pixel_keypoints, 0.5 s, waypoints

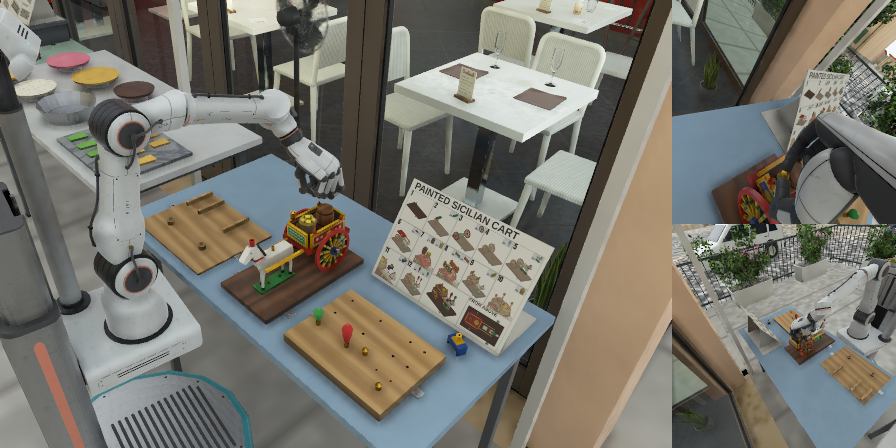R -48 -72 1601, -7 81 58, 96 21 -18, 2, tips 24 49 154, 26 81 156, 9 64 89, -14 60 80, -31 59 73. Base. Camera 1048, 3 -81 -59

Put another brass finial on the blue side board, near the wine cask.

R485408502481462502485463503t501508497i501492496m500500500r500500500l501500500 B500500500
